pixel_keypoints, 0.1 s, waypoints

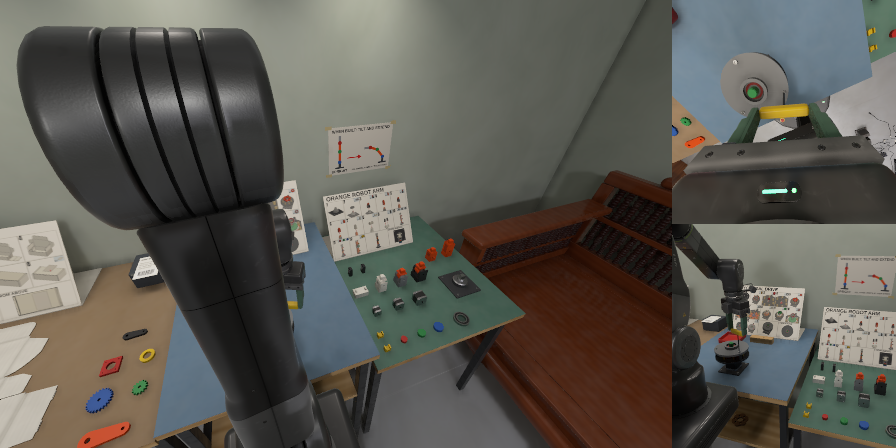R -129 194 646, -1 81 58, 100 4 -4, 71. Base. Camera 740, 0 -81 -58

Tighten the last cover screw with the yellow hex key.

R442564503433614504465617503 B500500500
